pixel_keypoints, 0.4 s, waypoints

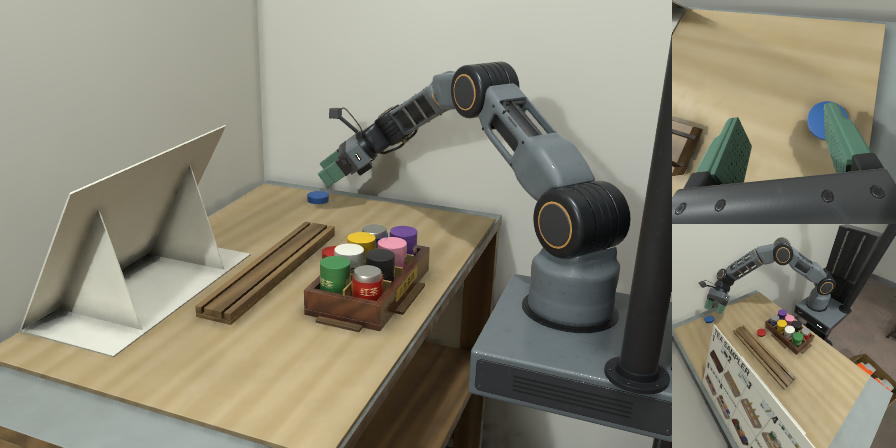R -19 -119 1747, -80 54 25, 3 -37 93, 70. Base. Camera 1444, 0 -93 -38

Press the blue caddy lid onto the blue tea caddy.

R524391533479437534483420532 B500500500
